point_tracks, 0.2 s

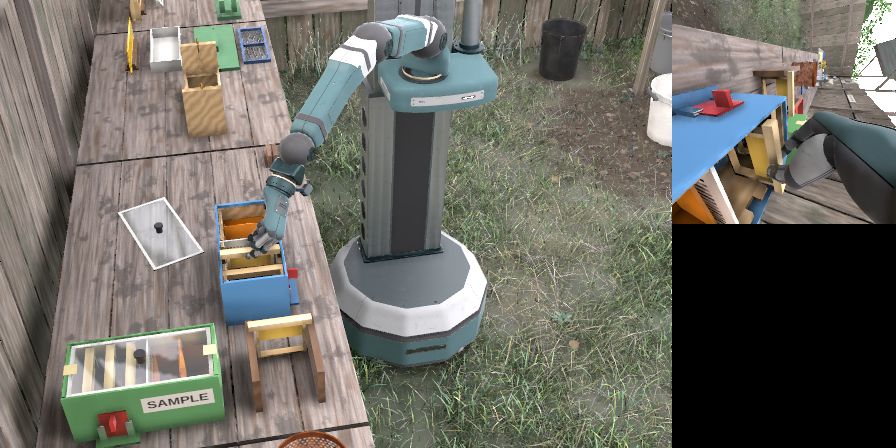R -185 55 1683, -68 66 32, 25 62 -75, 3, tips 18 34 124, 17 59 126, 7 45 63. Base. Camera 1222, -1 -79 -62
0: (285.3, 211.2, 1.645)
1: (247.4, 245.2, 1.692)
2: (249.2, 252.2, 1.675)
3: (0.018, 0.034, 0.124)
4: (0.017, 0.059, 0.126)
5: (0.007, 0.045, 0.063)
base: (0.000, 0.000, 0.000)

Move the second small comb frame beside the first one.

0: (286.3, 214.0, 1.649)
1: (248.7, 248.5, 1.695)
2: (250.3, 254.6, 1.680)
3: (0.019, 0.050, 0.119)
4: (0.019, 0.042, 0.120)
